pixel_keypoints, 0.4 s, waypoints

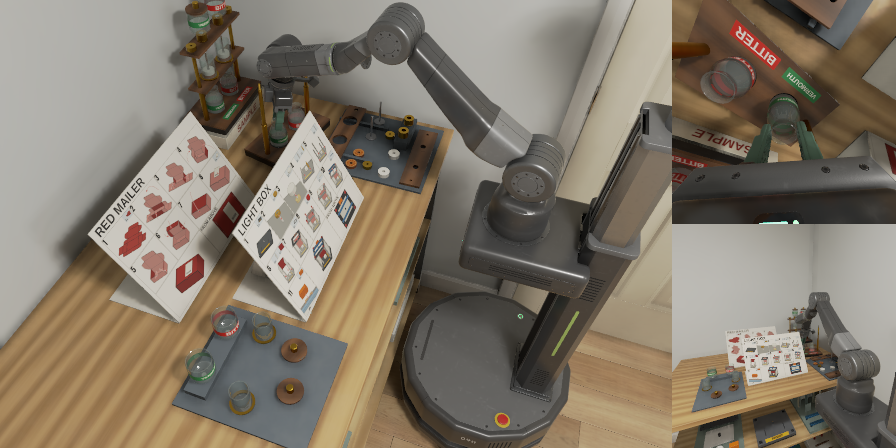R -167 -294 1650, -16 67 73, 21 74 -64, 34. Base. Camera 1165, 0 -65 -76

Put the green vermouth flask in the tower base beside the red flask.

R445296503441345497441352509 B501500500
